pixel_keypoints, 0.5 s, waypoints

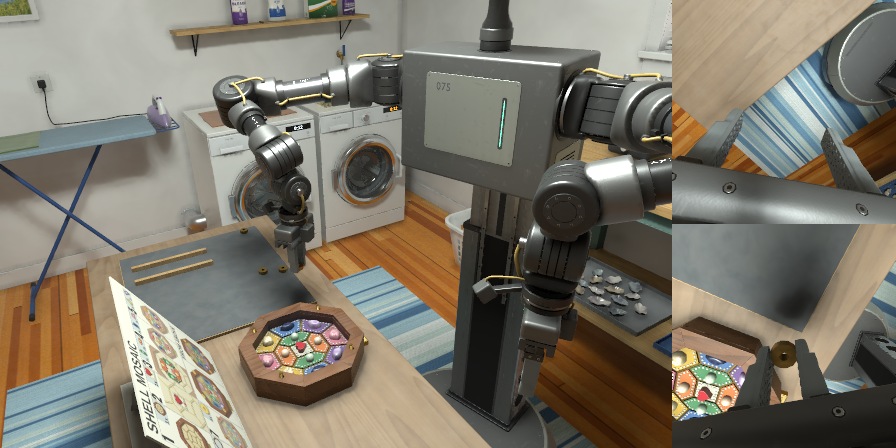R -94 99 1206, 4 89 46, 43 -43 79, 24. L 296 219 748, 2 88 47, 42 -43 80, 80. Base. Camera 763, -5 -89 -46

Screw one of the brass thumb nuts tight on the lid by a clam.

R475523440478594449480587436 L706617500695681500688746500 B500500500
